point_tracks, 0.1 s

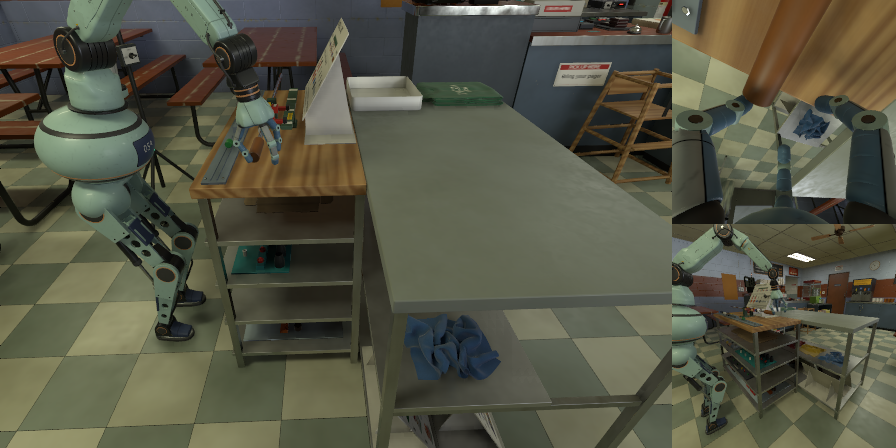R -183 -185 1005, 18 81 56, 98 -17 -6, 79, tips 0 -48 147, 41 24 147, -41 24 147. Base. Camera 1332, 0 -83 -56
0: (252.0, 109.1, 0.938)
1: (247.6, 156.8, 1.008)
2: (284.0, 149.8, 1.002)
3: (0.000, -0.048, 0.147)
4: (0.041, 0.024, 0.147)
5: (-0.041, 0.024, 0.147)
base: (0.000, 0.000, 0.000)

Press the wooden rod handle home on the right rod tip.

0: (244.2, 109.0, 0.938)
1: (240.4, 156.6, 1.010)
2: (276.8, 149.8, 1.002)
3: (0.000, -0.048, 0.146)
5: (-0.042, 0.024, 0.147)
base: (0.000, 0.000, -0.001)
